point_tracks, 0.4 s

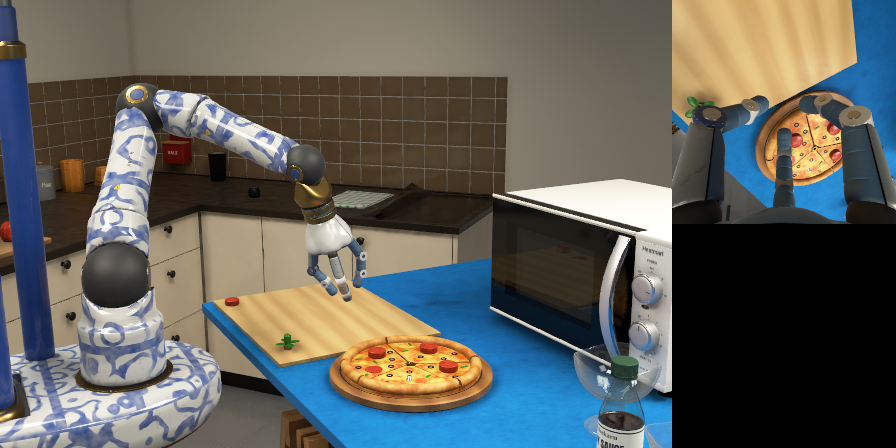R 16 119 1531, 29 88 37, 87 -7 -49, 38, tips 0 -27 147, 23 13 147, -23 14 146. Base. Camera 579, -2 -97 -22
0: (325.2, 230.4, 1.487)
1: (330.5, 287.3, 1.545)
2: (357.3, 286.2, 1.517)
3: (0.000, -0.027, 0.147)
4: (0.023, 0.013, 0.147)
5: (-0.023, 0.014, 0.146)
base: (0.000, 0.000, 0.000)

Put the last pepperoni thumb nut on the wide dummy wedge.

0: (282.8, 221.2, 1.572)
1: (288.0, 281.3, 1.607)
2: (313.5, 269.2, 1.625)
